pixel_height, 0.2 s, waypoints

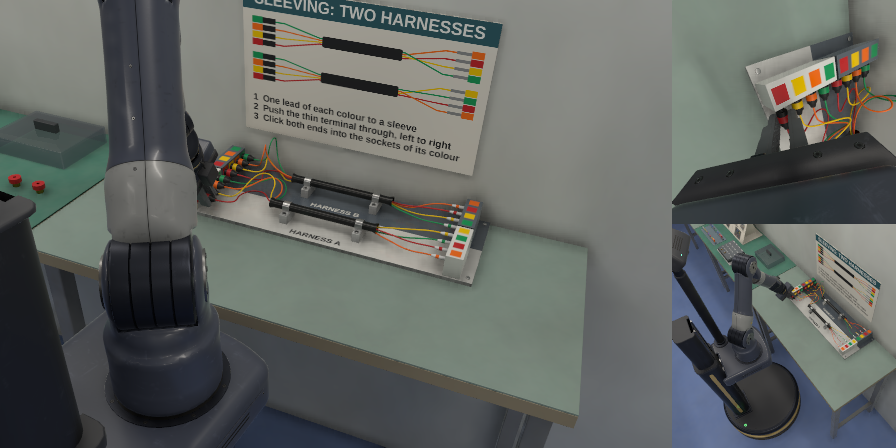R -217 647 1054, 17 87 47, 31 -50 81, 15. Base. Camera 691, 3 55 83, 100 -6 0

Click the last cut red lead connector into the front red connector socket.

R204194044500500500486 B500500500
